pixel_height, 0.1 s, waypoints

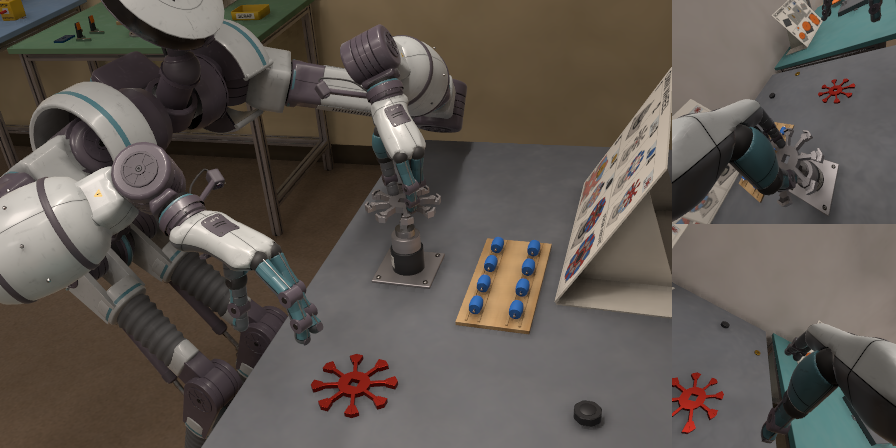R -163 613 814, 21 94 -26, 73 -32 -60, 119, tips 21 -14 152, 30 130 154, 6 130 155. L 33 657 1194, 0 100 -1, -41 1 91, 28, tips 22 -24 153, 23 -89 155, 9 -55 78. Camera 815, -6 50 86, 99 13 0

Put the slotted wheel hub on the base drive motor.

R271320202t500500500m500500500 L402197153500500500485t501487498i501512498m500500500
